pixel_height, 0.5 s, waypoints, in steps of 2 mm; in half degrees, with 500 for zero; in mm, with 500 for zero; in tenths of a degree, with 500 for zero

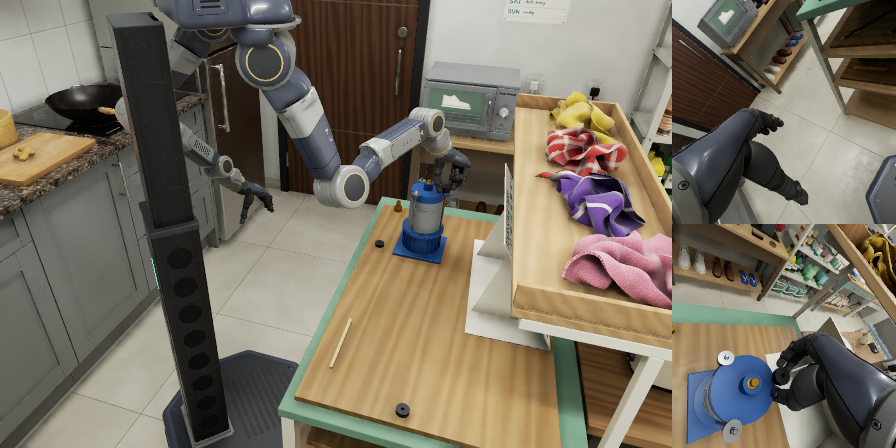R 313 624 1200, 0 100 -1, 86 0 51, 29, tips 14 24 125, 24 69 125, 6 68 125, -10 41 60, -22 40 54. L -251 858 1421, 0 100 0, -72 0 -70, 96, tips 15 12 123, 21 -106 124, 4 -106 125, -13 -107 122, -28 -104 102. Base. Camera 1655, 1 53 85, 100 -2 0

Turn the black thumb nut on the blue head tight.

R446185515500387501497t500505500i500498500m500498500r499500506l501499504 L256214399 B500500500
